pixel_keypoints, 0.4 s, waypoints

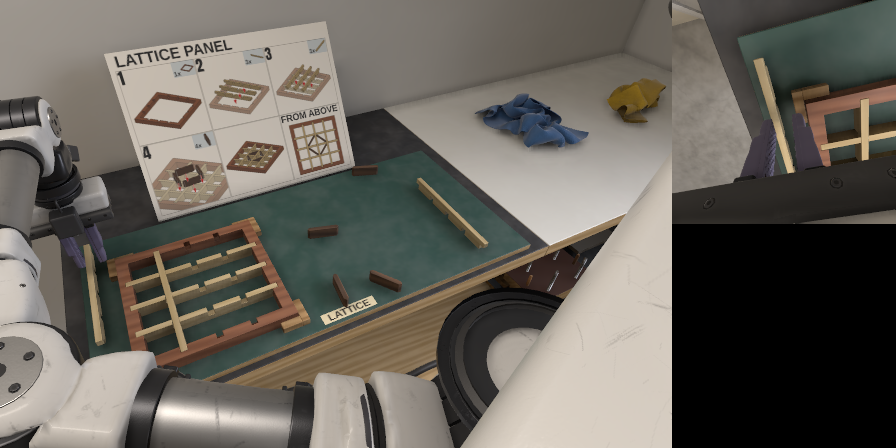R -379 49 689, -1 74 67, 89 -29 34, 19. Camera 567, 2 -74 -67

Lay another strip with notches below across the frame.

R215454505233551504260539504
